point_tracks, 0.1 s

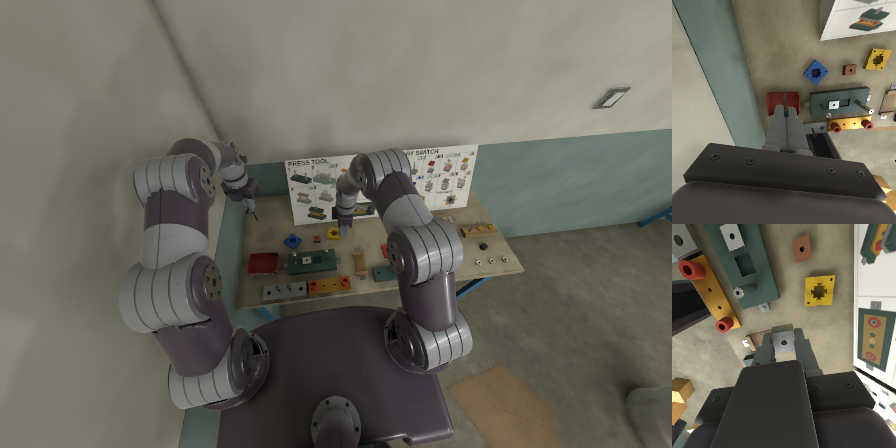R 26 22 876, -5 63 78, -3 -78 63, 30. L -299 -61 780, -1 56 83, 98 15 -9, 4. Camera 887, 0 -57 -82
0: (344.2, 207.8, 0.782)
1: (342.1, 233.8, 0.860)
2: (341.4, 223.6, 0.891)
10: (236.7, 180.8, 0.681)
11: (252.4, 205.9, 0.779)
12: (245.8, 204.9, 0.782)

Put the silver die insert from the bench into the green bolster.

0: (331.6, 213.7, 0.767)
1: (329.8, 237.3, 0.851)
2: (329.4, 233.1, 0.864)
10: (236.7, 180.8, 0.681)
11: (251.8, 205.8, 0.779)
12: (246.3, 205.0, 0.781)
